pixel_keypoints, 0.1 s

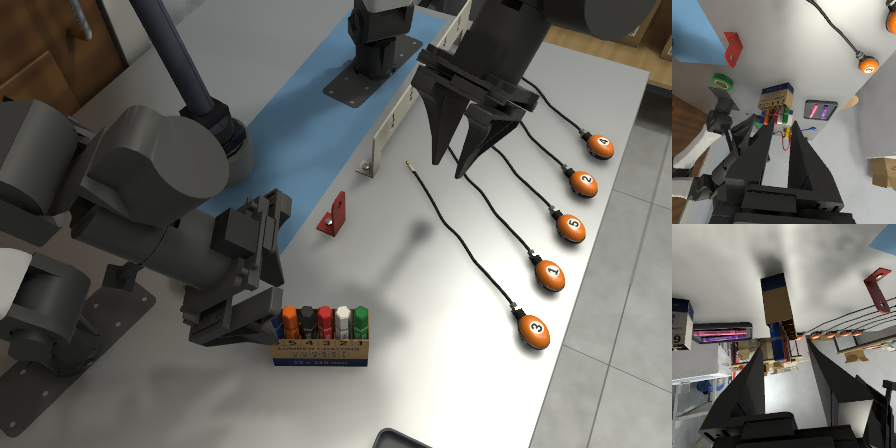R -64 80 512, 71 41 57, 3 -83 56, 58. L 113 -61 526, -41 83 39, 75 55 -37, 24. Camera 571, -2 -58 -82

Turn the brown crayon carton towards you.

R336575547440689546446596533
